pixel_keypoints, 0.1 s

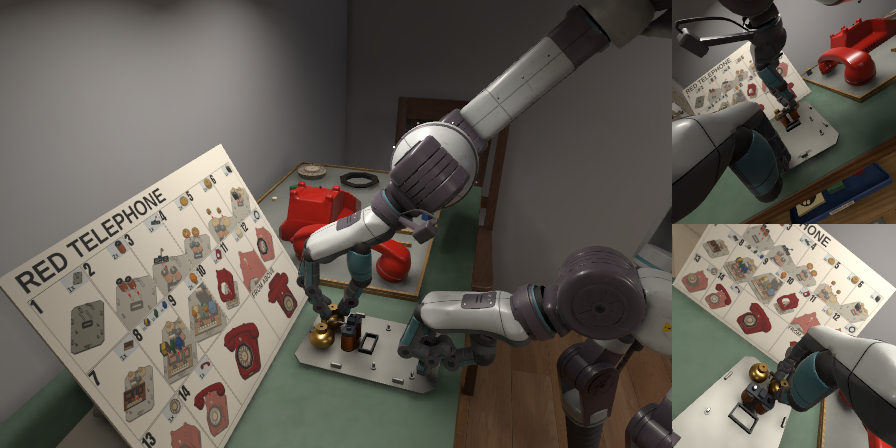R -5 126 762, -7 89 45, -99 -13 10, 8, tips 18 41 153, 34 67 154, 8 71 154. L 127 200 679, -26 82 51, 91 39 -16, 0, tips 30 -54 100, 25 -62 154, 8 -54 93. Base. Camera 503, 1 -90 -44

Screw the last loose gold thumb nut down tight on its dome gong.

R500514496505616498485615494t500499499i500501500m500502500 L622625505596723504582715504t500499500i499493501m500500500 B500500500
